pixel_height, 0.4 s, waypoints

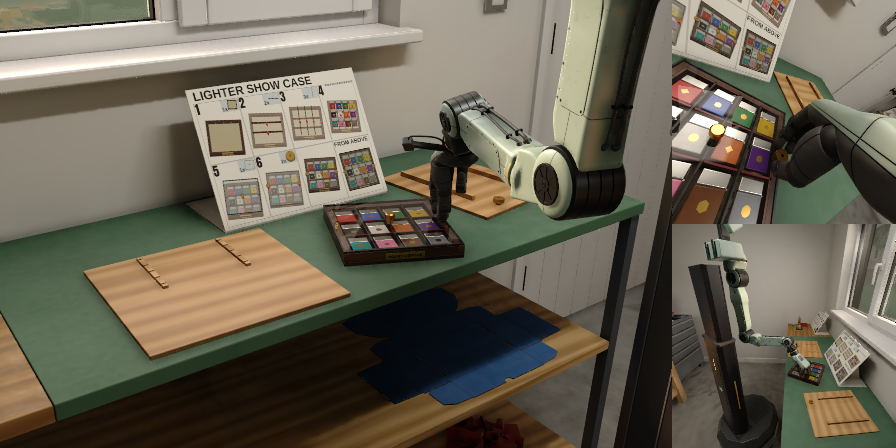R 219 577 1406, 1 100 0, 6 0 100, 21, tips 20 36 148, 31 76 149, 8 77 149, -13 52 67. Base. Camera 629, 0 40 92, 100 -1 0

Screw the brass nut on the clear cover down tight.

R442209051500453500498t500501500i500501500m500499500r500500500 B500500500
